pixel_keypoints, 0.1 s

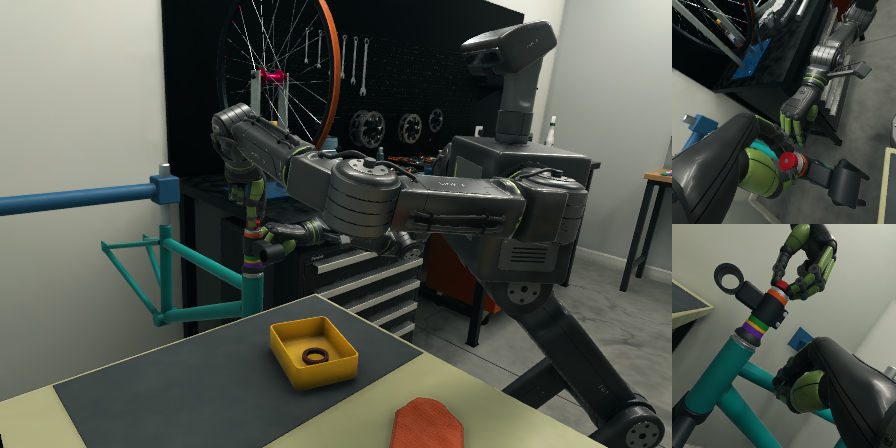R -181 90 1053, -65 74 -18, -55 -62 -56, 0, tips 14 41 124, 21 51 126, 4 50 125, -12 51 122, -28 53 109. L -168 -7 931, -7 96 28, 1 29 -96, 19, tips 16 -30 124, 24 -63 125, 7 -64 125, -10 -43 56, -22 -42 51. Base. Camera 414, 6 -96 -28

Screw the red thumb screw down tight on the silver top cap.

R456499500t500502499i499497499m500499500r500500500l500501500 L417405500412494508419491491t499479493i498509497m499511496r499500500l501501501 B500500500
